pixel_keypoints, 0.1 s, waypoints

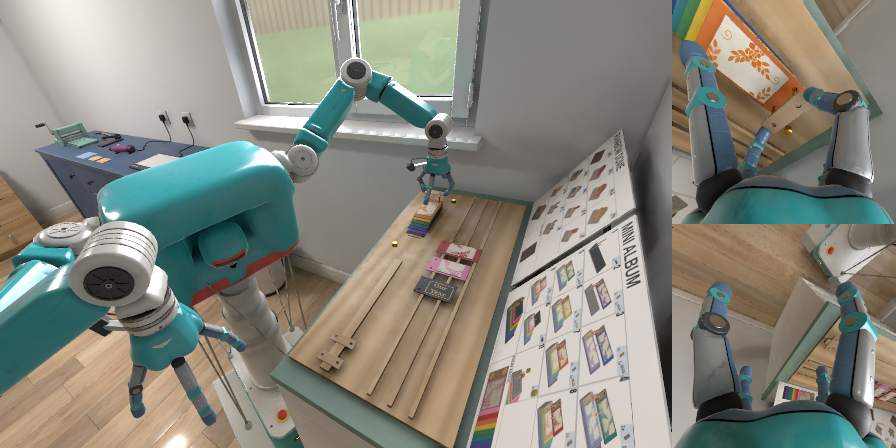R -205 216 452, 12 82 56, 79 -41 45, 126, tips 0 -73 123, 72 0 123, 0 72 123, -72 0 123. L 330 -109 1050, 13 82 56, -83 -22 51, 55, tips 0 36 123, 90 0 114, 0 -32 123, -93 0 111. Base. Camera 611, -13 -82 -56

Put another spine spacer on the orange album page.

R320642500303775501404678499 L600403502589451499606456506t500498500i503500498m500503499r500500500 B499500500
